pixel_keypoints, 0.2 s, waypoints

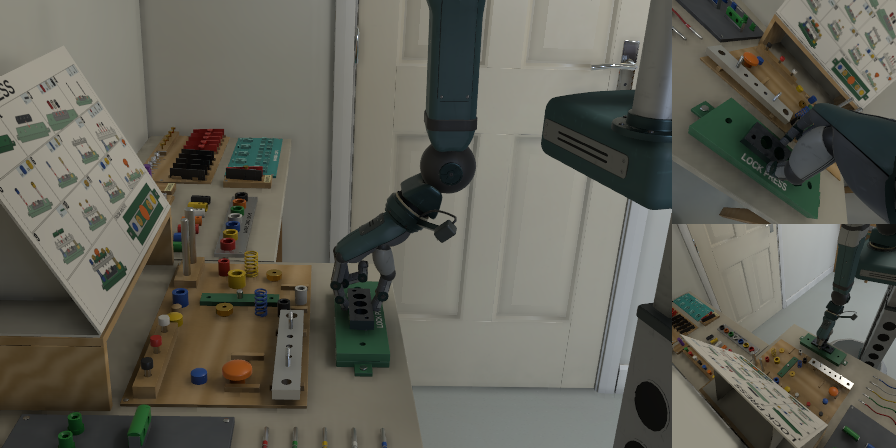R 35 114 1123, -3 93 38, -100 -3 0, 16, tips 15 25 124, 15 67 125, 7 45 63. Base. Camera 558, 3 -93 -37

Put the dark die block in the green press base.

R526504501529618501515617501t502523493i503478493m500500500 B500500500
